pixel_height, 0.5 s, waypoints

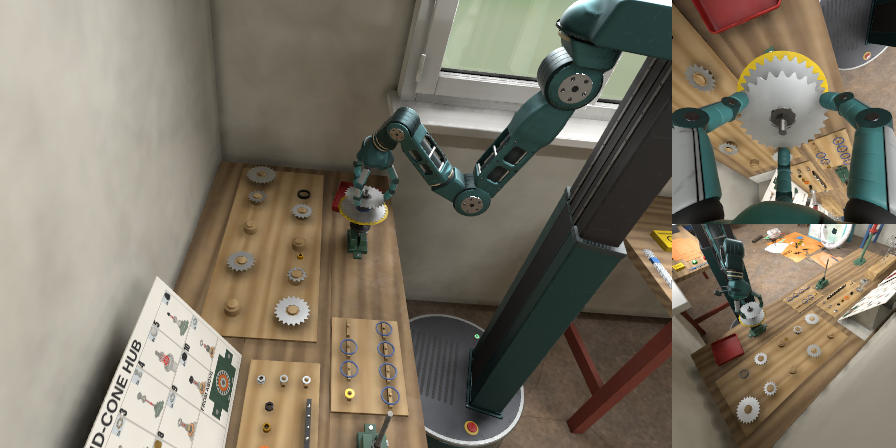R 165 714 958, -5 99 -10, 49 -6 -87, 95, tips 0 -55 153, 48 28 153, -50 29 153. Base. Camera 914, 7 66 75, 99 -11 0

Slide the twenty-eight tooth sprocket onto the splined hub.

R366192196510500494485t500512499i482483497m517487498 B500500501
